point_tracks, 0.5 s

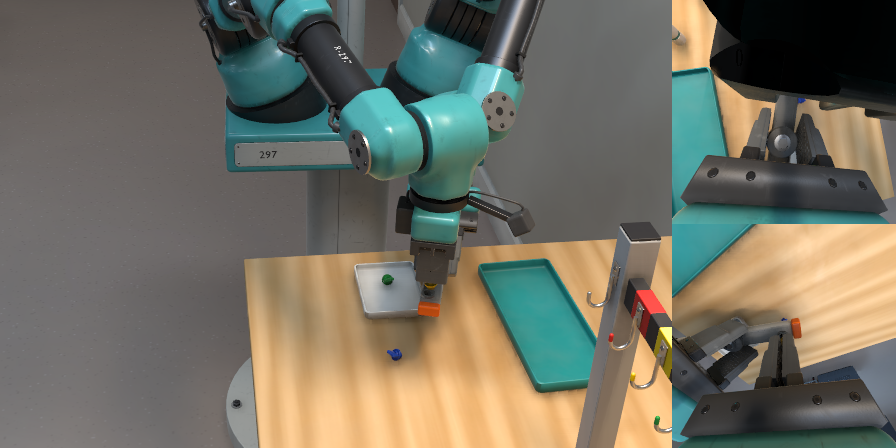R 119 57 1249, -2 84 54, -17 52 -83, 3. L 130 53 1321, -13 98 -12, -98 -11 14, 32. Camera 868, 2 -84 -54
0: (439.0, 185.0, 1.184)
1: (432.3, 264.1, 1.258)
2: (430.5, 274.5, 1.239)
10: (445.5, 173.7, 1.336)
11: (414.9, 261.5, 1.324)
12: (455.0, 266.2, 1.317)

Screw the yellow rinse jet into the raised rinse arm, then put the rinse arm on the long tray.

0: (436.6, 189.3, 1.189)
1: (430.1, 268.5, 1.262)
2: (428.5, 277.6, 1.245)
10: (445.6, 173.5, 1.336)
11: (427.3, 262.8, 1.322)
12: (442.6, 264.6, 1.319)
